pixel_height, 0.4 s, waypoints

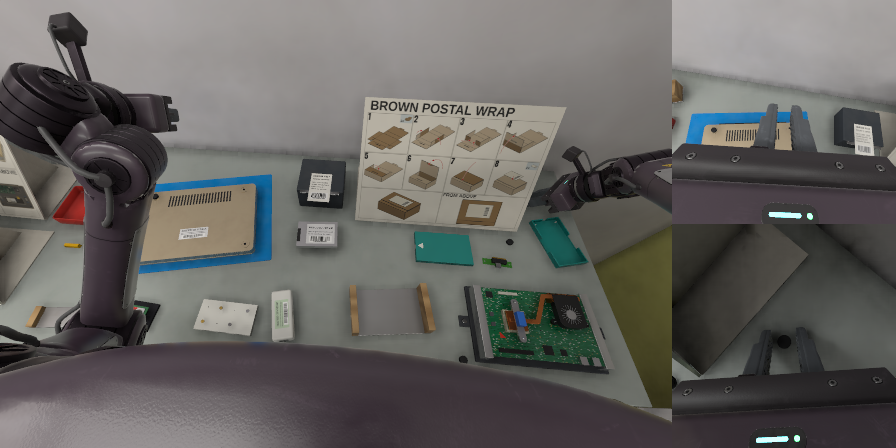R 523 625 459, -33 86 38, 75 0 66, 26. L -288 309 404, -1 62 78, 100 0 1, 14. Base. Camera 641, 0 85 52, 100 0 0

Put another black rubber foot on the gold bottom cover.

R527199016500500500474 L164114332 B500500500
